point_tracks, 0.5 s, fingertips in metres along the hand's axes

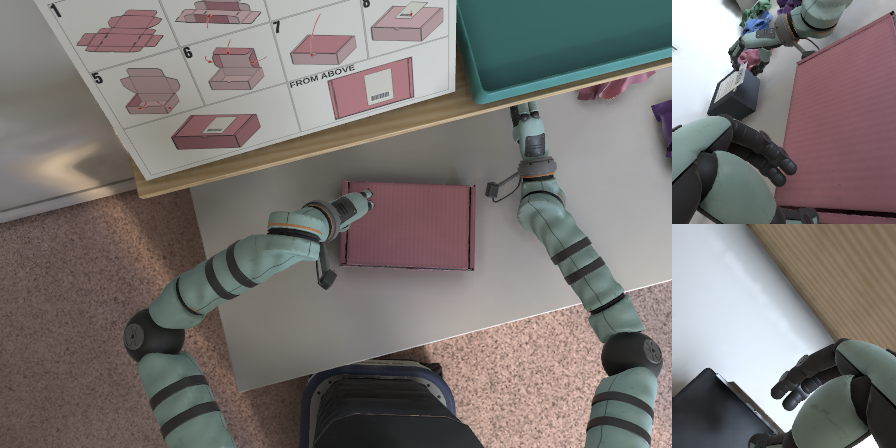R 319 -224 1132, -14 -84 52, -7 -51 -85, 31, tips 13 17 104, 18 61 105, 3 61 105. L 25 -14 1071, -1 9 100, -79 61 -6, 30, tips 13 -18 104, 18 -61 105, 4 -61 105. Base. Camera 1184, 0 -9 -100
0: (535.3, 150.0, 1.070)
1: (512.6, 106.5, 1.154)
2: (517.6, 86.8, 1.111)
3 thumb: (0.013, 0.017, 0.104)
4 index: (0.018, 0.061, 0.105)
5 middle: (0.003, 0.061, 0.105)
10: (352.0, 205.7, 0.952)
11: (337.9, 223.4, 1.070)
12: (361.5, 205.4, 1.073)
13 thumb: (0.013, -0.018, 0.104)
14 index: (0.018, -0.061, 0.105)
15 middle: (0.004, -0.061, 0.105)
base: (0.000, 0.000, 0.000)

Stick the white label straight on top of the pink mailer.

0: (533.0, 141.2, 1.071)
1: (511.5, 95.5, 1.149)
2: (515.0, 81.5, 1.118)
3 thumb: (0.013, 0.025, 0.104)
4 index: (0.018, 0.051, 0.105)
5 middle: (0.003, 0.052, 0.105)
10: (352.1, 205.8, 0.952)
11: (337.9, 223.5, 1.069)
12: (361.6, 205.4, 1.073)
14 index: (0.017, -0.061, 0.105)
